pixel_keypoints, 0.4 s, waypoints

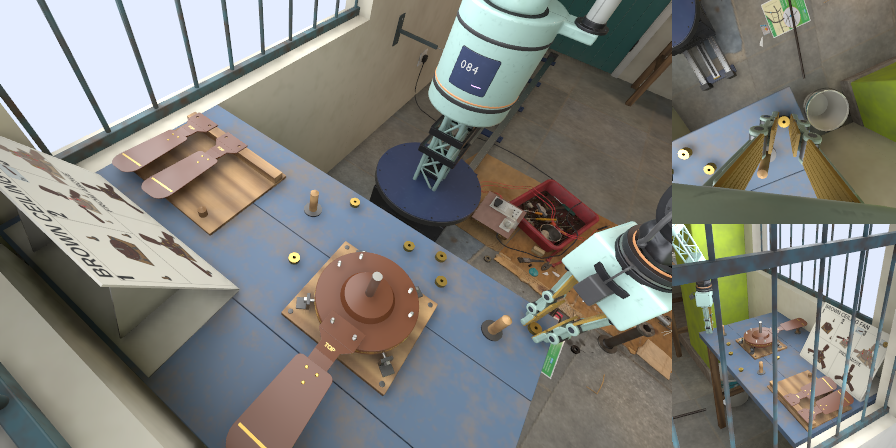R 381 188 643, -12 58 80, 35 78 -52, 21. Camera 610, 12 -58 -81

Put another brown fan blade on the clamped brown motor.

R747610500692629505712671494
